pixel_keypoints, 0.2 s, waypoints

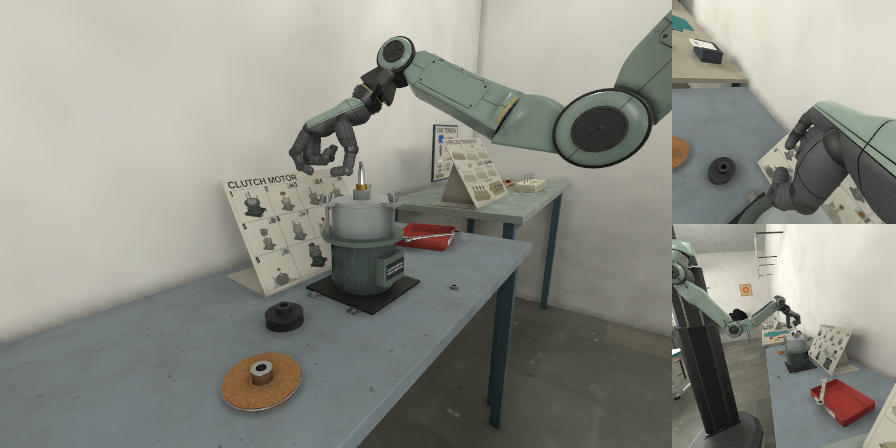R -29 -94 638, -11 98 14, -97 -13 21, 18, tips 22 30 128, 23 83 130, 8 52 90, -13 48 80. Base. Camera 337, -4 -97 -24

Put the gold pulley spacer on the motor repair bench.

R504301529509392520488390522t500500500i500500501m500500499r500500500 B500500500
